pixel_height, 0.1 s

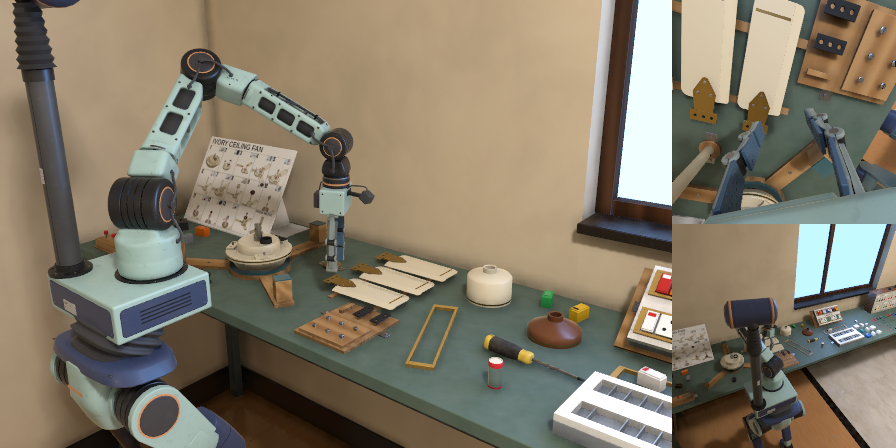R -18 584 1501, -4 100 1, -22 0 -98, 65. Base. Camera 689, -1 31 95, 100 3 0

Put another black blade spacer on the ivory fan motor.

R346269095498523499500 B500500500
